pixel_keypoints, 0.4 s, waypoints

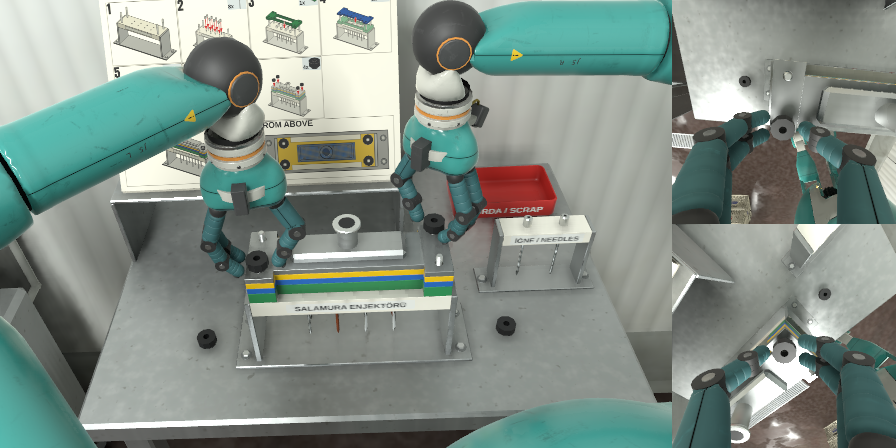R 121 -6 752, 4 75 66, 75 41 -52, 31, tips 0 -24 145, 12 23 146, -12 24 147. L -93 39 719, 5 75 66, 100 -7 1, 31, tips 0 25 146, 12 -24 147, -12 -24 147. Base. Camera 692, -5 -75 -66

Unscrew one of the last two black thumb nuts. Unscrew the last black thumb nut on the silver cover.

R604369500596472507597512492t500500500i500500500m500500500 L405427500434567475409530523t500500500i500499500m500500500 B500500500
